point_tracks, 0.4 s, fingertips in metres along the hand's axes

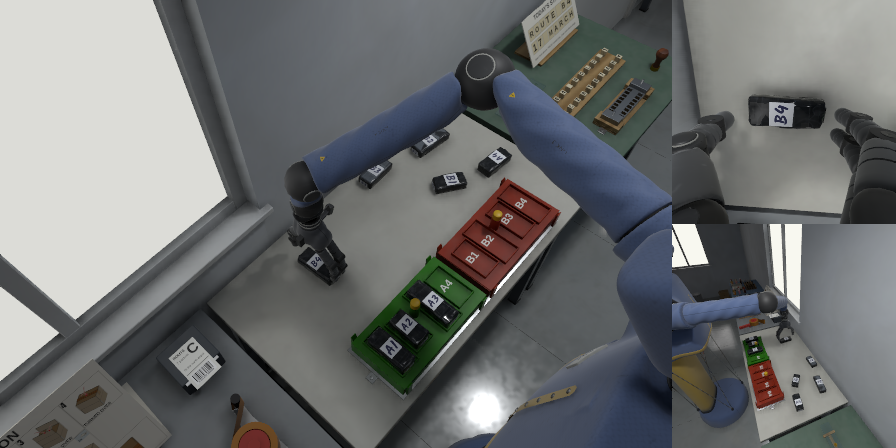R -54 88 1531, 6 53 84, 76 53 -38, 133, tips 0 -79 177, 15 77 178, -15 77 178. Base. Camera 1402, -6 -53 -84
0: (311.2, 232.5, 1.429)
1: (294.7, 240.2, 1.560)
2: (336.6, 271.0, 1.501)
3 thumb: (0.000, -0.079, 0.177)
4 index: (0.015, 0.077, 0.178)
5 middle: (-0.015, 0.077, 0.178)
base: (0.000, 0.000, 0.000)

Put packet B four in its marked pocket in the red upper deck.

0: (312.8, 238.7, 1.451)
1: (296.7, 245.9, 1.581)
2: (337.3, 276.4, 1.523)
3 thumb: (0.000, -0.076, 0.177)
4 index: (0.015, 0.075, 0.178)
5 middle: (-0.015, 0.075, 0.178)
